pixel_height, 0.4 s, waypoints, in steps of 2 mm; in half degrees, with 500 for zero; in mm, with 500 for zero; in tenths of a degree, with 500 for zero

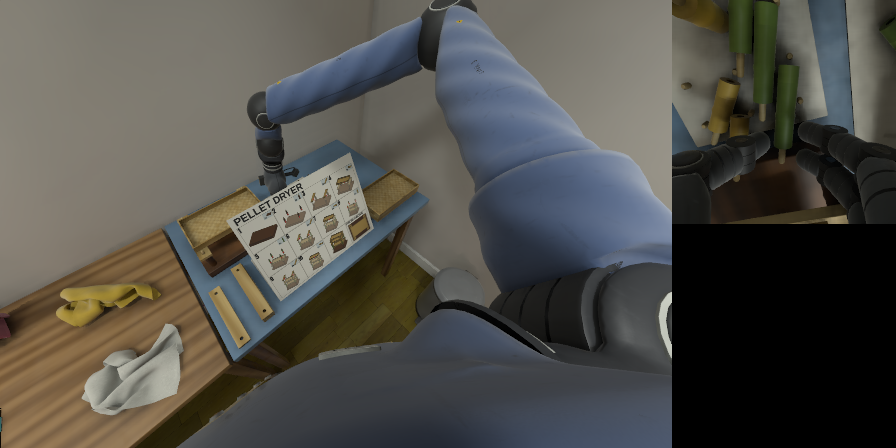R -219 638 561, -11 99 -6, 42 -1 -91, 27, tips 0 -26 176, 15 23 178, -15 24 178. Base. Camera 1481, 0 80 60, 100 0 0

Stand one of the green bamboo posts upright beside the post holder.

R278210411500500500492t500505500i500496500m500496500 B500500500
